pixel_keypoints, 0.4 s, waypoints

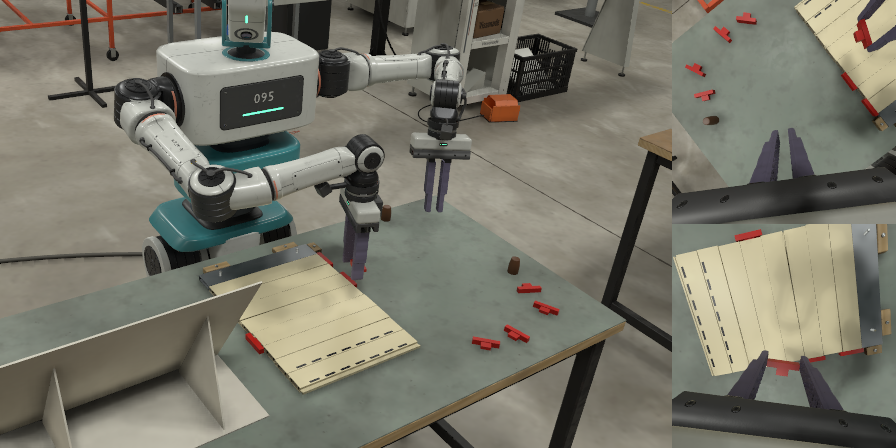R 36 86 1653, -8 86 50, -26 -51 82, 55. L 224 -42 1808, -6 93 35, -99 -2 -12, 16. Base. Camera 1006, 8 -86 -50

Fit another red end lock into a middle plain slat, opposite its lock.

R459505475462594478450566474 L602396500 B500500500
